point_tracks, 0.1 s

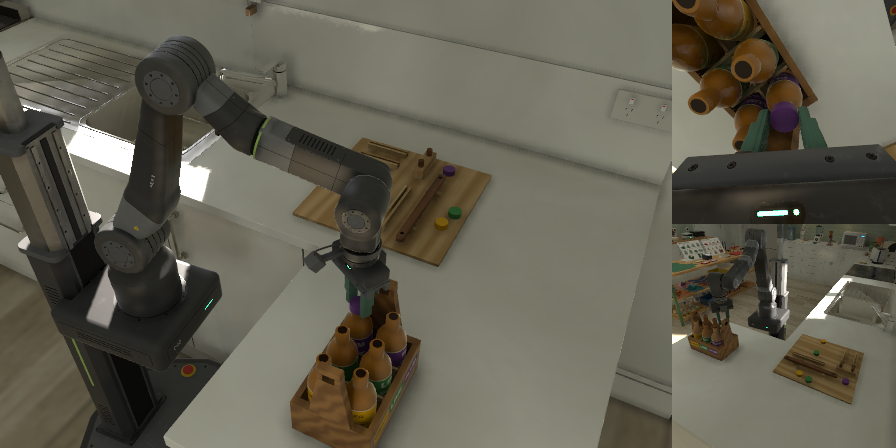R 41 143 1120, 0 75 66, -54 -55 63, 34. Camera 1924, 0 -76 -65
0: (359.4, 254.1, 1.041)
1: (366.3, 311.4, 1.103)
2: (349.4, 292.6, 1.137)

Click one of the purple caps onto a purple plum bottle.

0: (359.3, 254.0, 1.041)
1: (367.9, 313.2, 1.100)
2: (347.9, 290.8, 1.140)
